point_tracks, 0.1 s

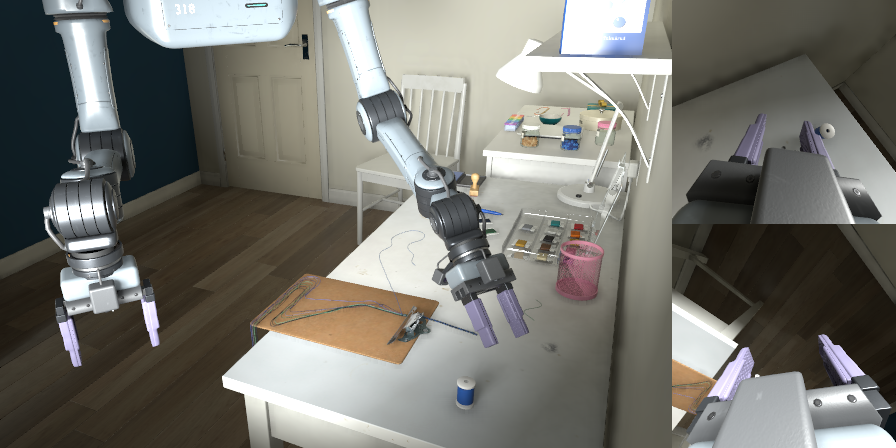R -314 171 807, 4 92 39, -91 19 -36, 94. L 267 173 898, 32 89 -32, -91 19 -37, 50. Base. Camera 611, -4 -92 -39
0: (97.9, 268.1, 0.761)
1: (155.8, 332.6, 0.828)
2: (71.5, 354.0, 0.787)
10: (473.3, 263.1, 0.936)
11: (485.5, 338.4, 0.885)
12: (520.7, 326.7, 0.911)
base: (0.000, 0.000, 0.000)

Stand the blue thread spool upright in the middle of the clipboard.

10: (464.0, 265.3, 0.933)
11: (475.6, 341.0, 0.882)
12: (511.3, 329.2, 0.908)
